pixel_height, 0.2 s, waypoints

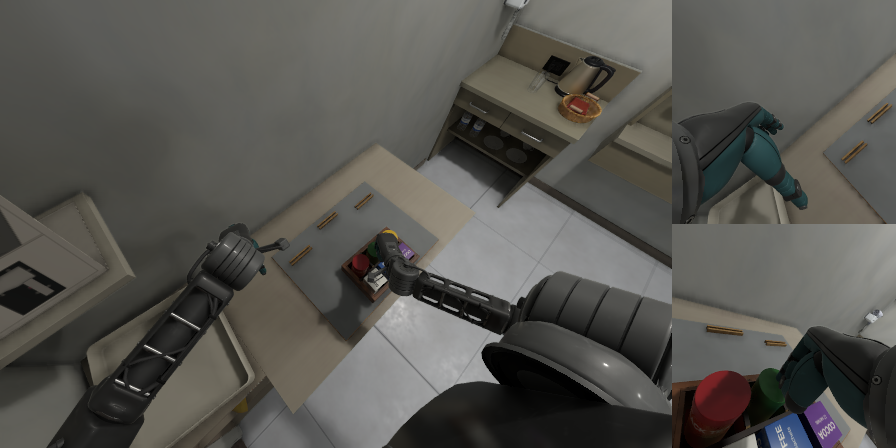R 147 800 336, -9 96 28, -2 -28 96, 0, tips 21 44 80, 18 48 125, 6 43 74, -10 40 66. L -210 570 229, 0 100 0, 55 0 -83, 96, tips 15 12 123, 21 -106 124, 4 -106 125, -13 -107 122. Base. Camera 928, 0 88 47, 100 0 0

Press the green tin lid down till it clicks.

R376248111499500500500t501500500i500501500m500500500r500500500 L251251357500498500500 B499500500
